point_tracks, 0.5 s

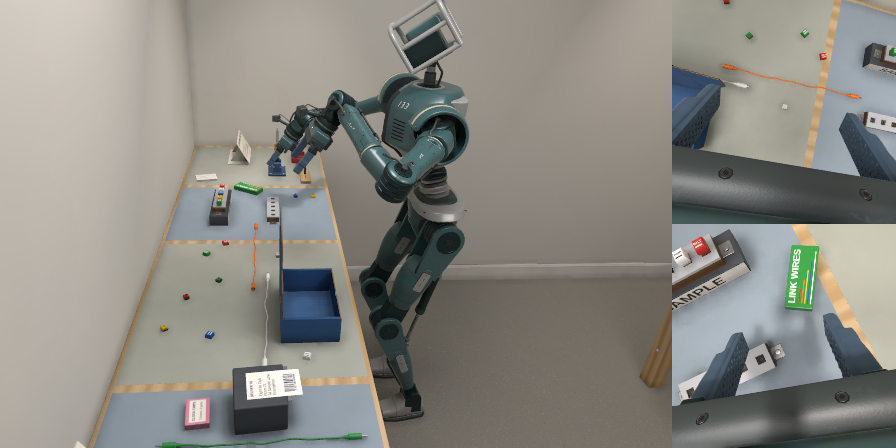R -242 -249 2060, -61 66 44, 14 -46 88, 70. L -113 -180 1549, -61 73 30, -12 -47 88, 110. Base. Camera 906, 6 -89 -46
0: (289.8, 135.0, 2.007)
1: (269.0, 162.2, 2.021)
2: (274.8, 153.9, 2.100)
10: (321.1, 127.8, 1.513)
11: (294.7, 152.5, 1.606)
12: (297.2, 168.9, 1.492)
base: (0.000, 0.000, 0.000)

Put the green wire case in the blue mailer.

0: (270.8, 145.8, 2.041)
1: (249.4, 170.1, 2.073)
2: (261.3, 162.6, 2.147)
10: (321.1, 127.8, 1.513)
11: (294.6, 152.4, 1.606)
12: (297.2, 168.9, 1.492)
